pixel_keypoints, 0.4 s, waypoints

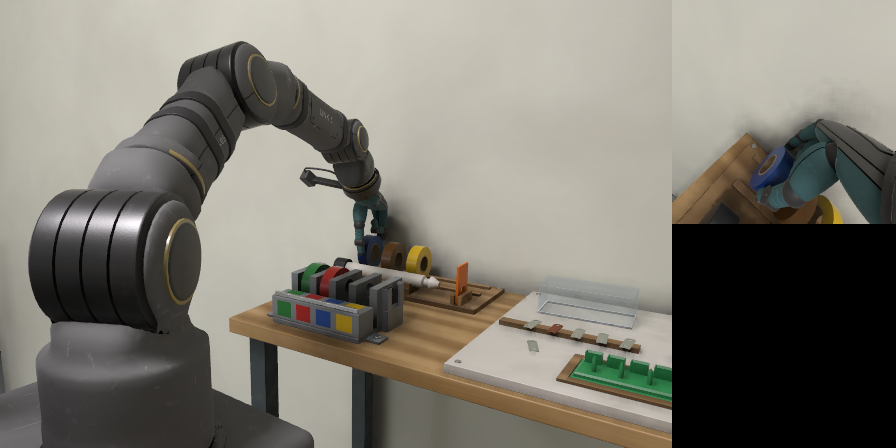R 62 37 1083, 0 98 21, 57 -17 80, 33, tips 13 8 104, 13 70 106, 5 37 57. Base. Camera 301, 0 -98 -20

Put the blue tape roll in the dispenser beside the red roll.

R534371459527481464539476454t501520497i502481497m500500497 B500500500
